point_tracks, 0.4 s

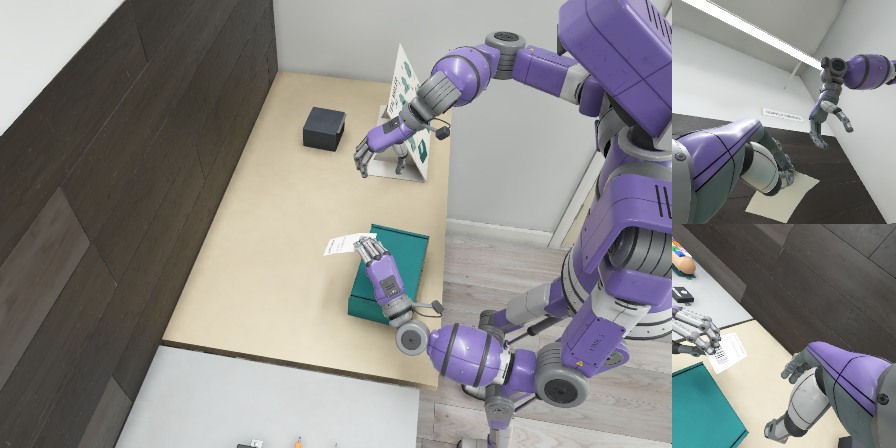R 106 -124 1218, -1 65 76, -100 5 -6, 64, tips 15 8 125, 21 87 126, 4 87 126, -12 87 122. L 74 46 1175, -38 -57 72, 24 69 68, 0, tips 15 -40 123, 21 -50 125, 4 -54 125, -12 -59 121. Base. Camera 1147, 1 -65 -76
0: (385.3, 128.4, 1.127)
1: (399.0, 168.5, 1.221)
2: (362.8, 170.2, 1.216)
3: (0.015, 0.008, 0.125)
4: (0.021, 0.087, 0.126)
5: (0.004, 0.087, 0.126)
6: (-0.012, 0.087, 0.122)
10: (393.4, 278.6, 1.088)
11: (369.2, 246.5, 1.182)
12: (367.4, 240.5, 1.169)
13: (0.015, -0.040, 0.123)
14: (0.021, -0.050, 0.125)
15: (0.004, -0.054, 0.125)
16: (-0.012, -0.059, 0.121)
base: (0.000, 0.000, 0.000)

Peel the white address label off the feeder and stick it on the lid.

0: (385.3, 128.3, 1.127)
1: (399.0, 168.3, 1.221)
2: (362.8, 170.1, 1.216)
3: (0.015, 0.007, 0.125)
5: (0.004, 0.086, 0.126)
10: (393.5, 278.3, 1.089)
11: (369.3, 246.3, 1.183)
12: (367.5, 240.2, 1.169)
13: (0.017, -0.048, 0.121)
14: (0.020, -0.042, 0.121)
15: (0.004, -0.053, 0.124)
16: (-0.012, -0.060, 0.121)
base: (-0.001, 0.002, 0.001)
